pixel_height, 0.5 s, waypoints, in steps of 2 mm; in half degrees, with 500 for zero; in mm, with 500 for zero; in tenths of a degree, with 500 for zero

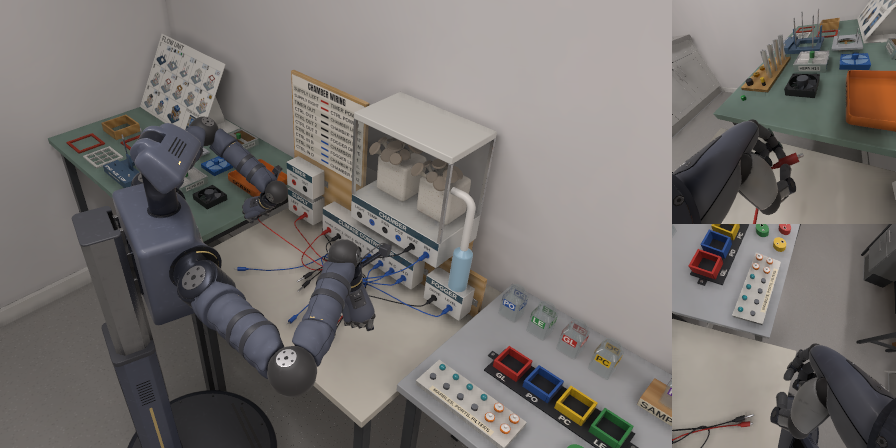R 67 1074 1028, -8 85 51, 42 50 -76, 9, tips 18 30 106, 18 64 108, 7 43 74, -10 40 66, -22 39 60. L -260 1229 1646, 11 91 41, 99 -6 -14, 1, tips 19 -35 106, 19 -56 107, 7 -45 62, -10 -44 55, -22 -42 50. Base. Camera 2133, 1 61 79, 100 -1 0

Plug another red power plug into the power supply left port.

R358313530500500500501t500501500i500500500m500500500r500500500l501501500 L279212430501566506499t503475481i506524480m500500500r499499499l501500500 B500500500
